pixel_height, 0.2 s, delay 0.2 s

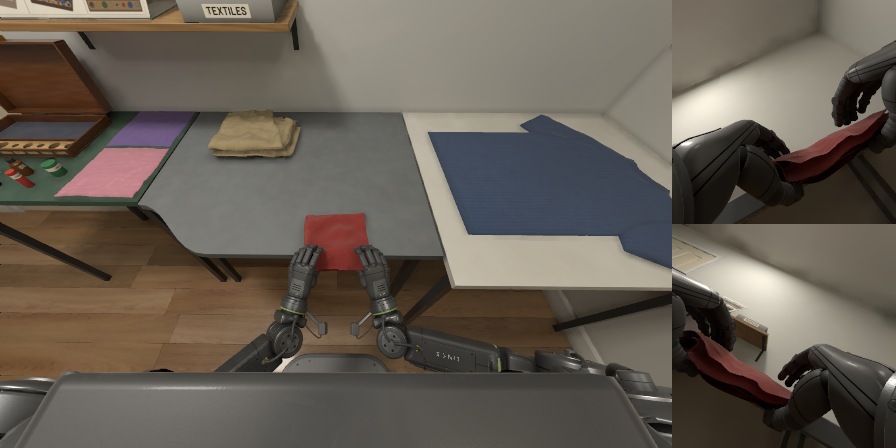R 58 528 269, -34 34 88, 0 -93 36, 38, tips 12 13 105, 18 63 106, 4 63 105, -11 64 102, -23 65 92. L -45 528 270, 35 34 87, 0 93 -36, 36, tips 12 -15 105, 18 -64 106, 3 -63 105, -10 -63 102, -23 -65 92. Base. Head 0 54. Camera 527, 0 81 58, 100 0 0

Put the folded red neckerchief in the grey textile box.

R358257007500500500488t501509499i500494499m500496500r500491500l500493500 L318256006500500500469t503476493i500516497m500509499r500508500l500507500
